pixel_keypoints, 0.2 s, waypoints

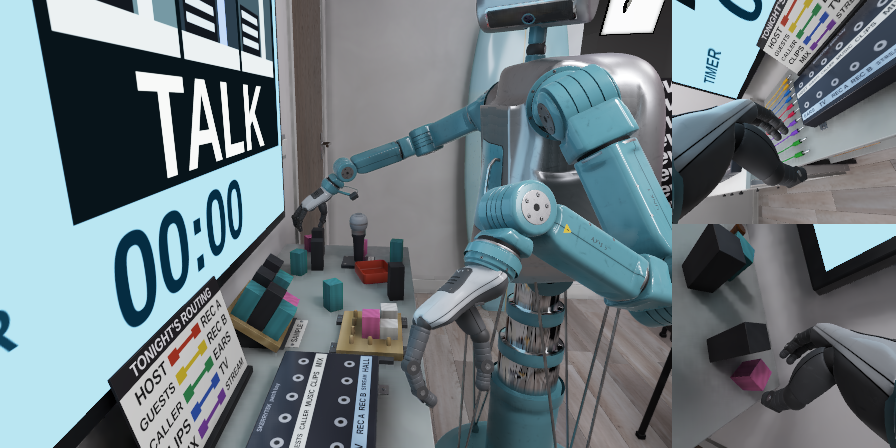R -86 6 1452, -14 83 55, -89 13 -43, 58, tips 15 10 124, 21 84 125, 4 84 125. L 137 187 501, 11 99 -7, 96 -9 27, 58, tips 15 -10 124, 21 -83 125, 4 -84 125. Base. Camera 482, -1 -96 -27

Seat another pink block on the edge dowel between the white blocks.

R479472505481514500468518508t500514500i500484500m500485500 L603584500t500500500i500500500 B500500500
